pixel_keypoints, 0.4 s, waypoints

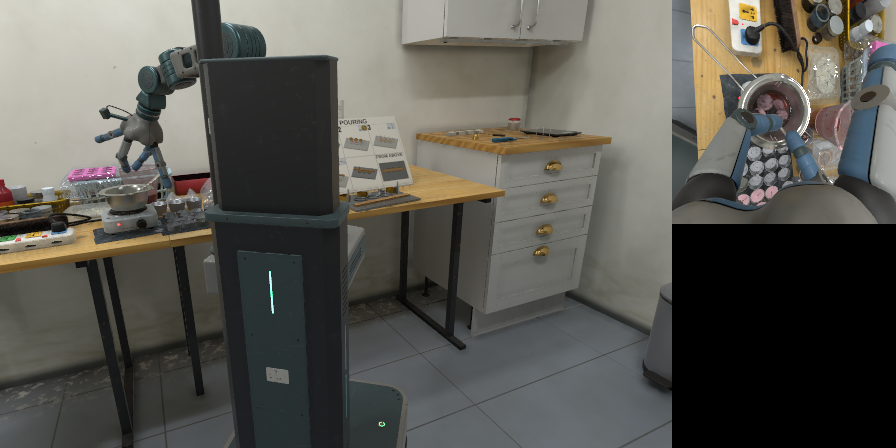R -579 -164 1213, -45 79 41, 30 -30 90, 13, tips 0 -16 157, 124 0 139, 0 16 157, -124 0 139. Base. Camera 391, -2 -95 -31

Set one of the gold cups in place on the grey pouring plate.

R331344510316400520330397522t500495500i500500500m500505500r500500500 B500500500
